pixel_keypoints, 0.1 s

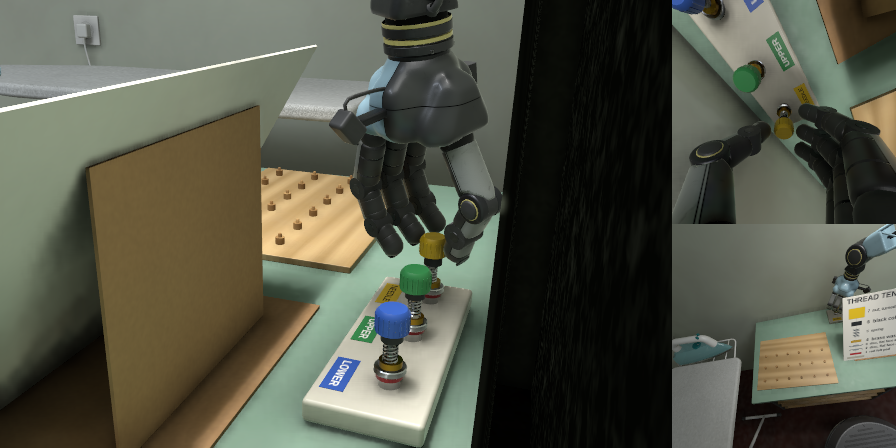R 95 8 636, 14 88 45, -61 -28 74, 34, tips 0 -30 176, 30 27 178, 0 27 178, -30 27 178. Camera 1077, 2 -94 -34

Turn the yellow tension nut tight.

R585335503611520507580500497t500505500i500495500m500497500r500496500
